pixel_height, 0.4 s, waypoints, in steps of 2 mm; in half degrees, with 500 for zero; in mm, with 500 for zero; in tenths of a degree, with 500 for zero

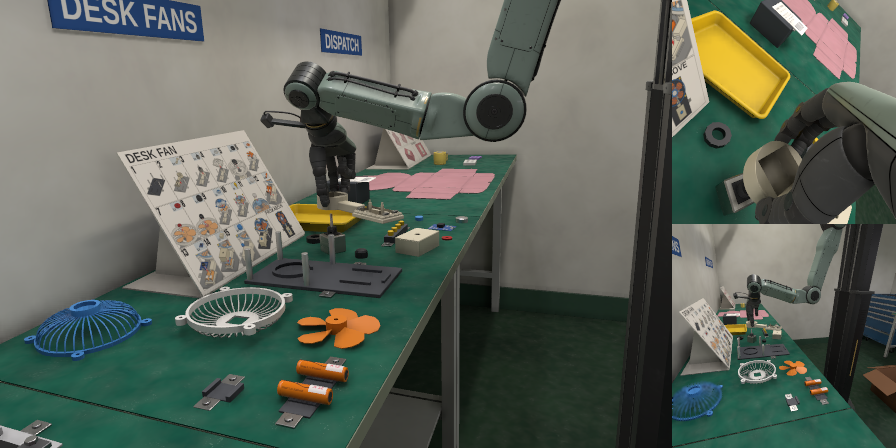R -21 227 1129, 3 100 -3, 36 2 93, 60, tips 20 16 149, 31 95 150, 8 95 150, -14 51 67. Base. Camera 1156, -1 25 97, 100 6 0

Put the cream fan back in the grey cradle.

R295213459497453498486t501520498i499490499m500489498r500500500 B500500500
